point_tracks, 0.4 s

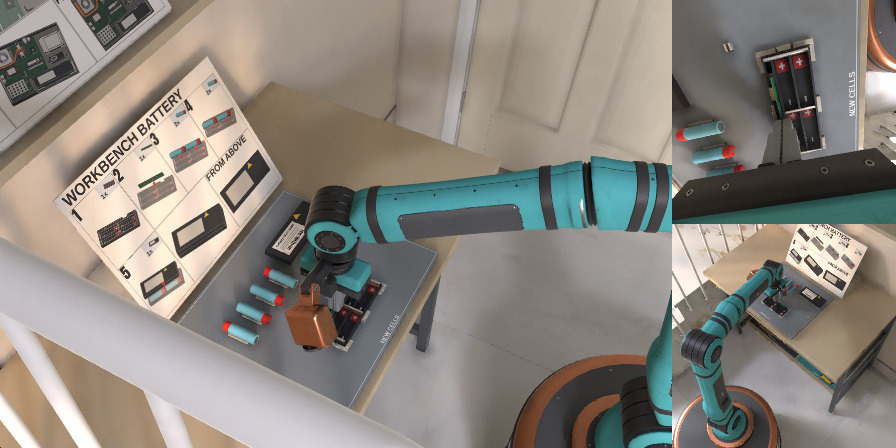R 0 138 1300, 0 65 76, 88 36 -31, 0. Camera 1940, 0 -65 -76
0: (334.5, 259.7, 1.209)
1: (329.8, 298.9, 1.303)
2: (340.0, 303.5, 1.297)

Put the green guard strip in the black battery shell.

0: (334.5, 261.5, 1.214)
1: (326.3, 298.9, 1.310)
2: (343.5, 306.5, 1.300)
